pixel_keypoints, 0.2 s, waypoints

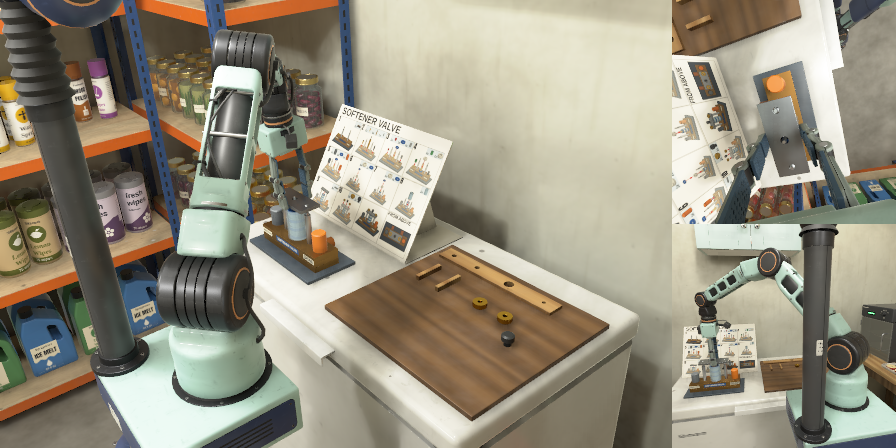R -96 -68 1480, 15 84 51, -79 41 -44, 54. Base. Camera 784, -7 -88 -46

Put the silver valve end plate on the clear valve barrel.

R449393504470454503447470505 B500500500
